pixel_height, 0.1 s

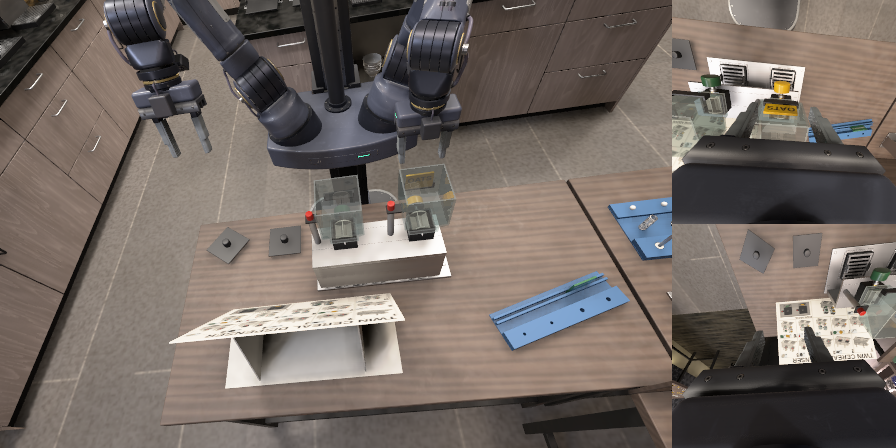R -351 430 498, 2 94 -34, 100 0 6, 56. L 115 510 503, 0 100 -1, 100 0 7, 72. Base. Camera 832, -11 83 55, 99 13 0

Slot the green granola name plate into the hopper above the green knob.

R190147402 L444151341498500507500 B500500500
